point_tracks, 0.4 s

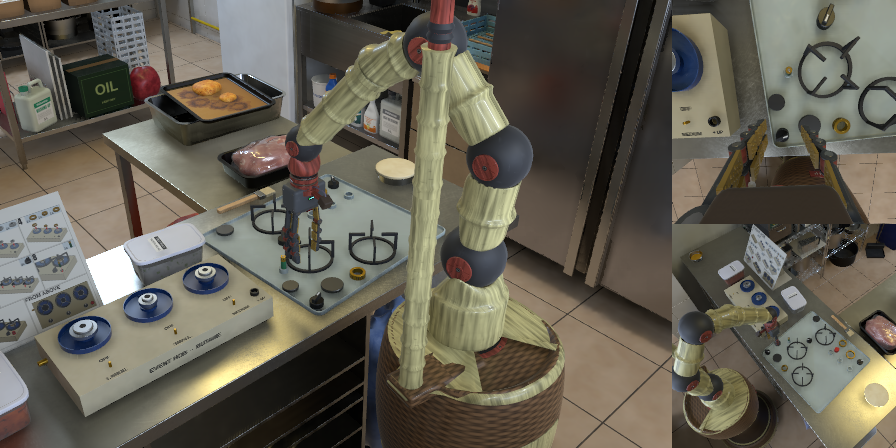R -77 57 1648, -2 84 53, 75 -34 57, 55. Camera 1960, 1 -84 -54
0: (303.0, 203.8, 1.583)
1: (290.8, 252.4, 1.626)
2: (315.1, 241.3, 1.669)

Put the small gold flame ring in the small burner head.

0: (345.8, 205.4, 1.646)
1: (333.5, 252.1, 1.691)
2: (356.1, 241.0, 1.732)
